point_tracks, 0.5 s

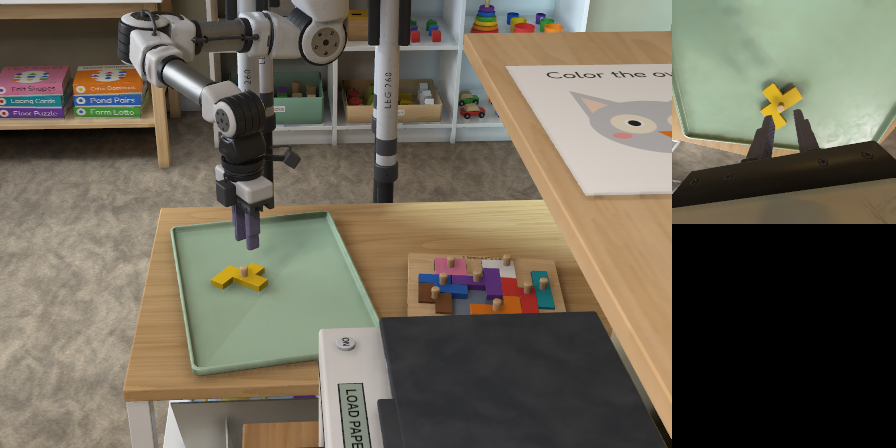R -151 23 1577, 0 87 49, 58 40 -71, 28. Base. Camera 903, 1 -87 -50
0: (242.6, 172.8, 1.519)
1: (238.7, 230.8, 1.594)
2: (253.2, 242.3, 1.560)
base: (0.000, 0.000, 0.000)

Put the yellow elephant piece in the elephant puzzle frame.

0: (238.8, 181.7, 1.528)
1: (234.9, 238.8, 1.604)
2: (249.2, 250.5, 1.570)
